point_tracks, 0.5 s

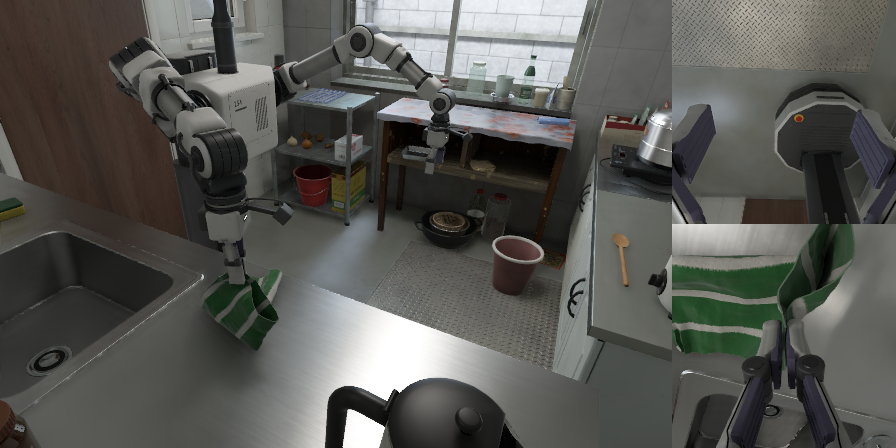R -172 87 736, 2 89 46, -6 46 -89, 2. L 325 -186 1397, -1 86 50, -48 44 -76, 96. Camera 582, 1 -87 -50
0: (227.5, 210.9, 0.681)
1: (238.4, 269.3, 0.746)
2: (235.0, 276.5, 0.726)
10: (437.7, 131.8, 1.336)
11: (427.5, 173.1, 1.353)
12: (438.2, 161.3, 1.441)

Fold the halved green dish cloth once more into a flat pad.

0: (231.4, 206.1, 0.781)
1: (238.5, 260.6, 0.838)
2: (244.0, 263.9, 0.825)
10: (437.8, 131.9, 1.336)
11: (427.5, 173.2, 1.352)
12: (438.3, 161.4, 1.440)
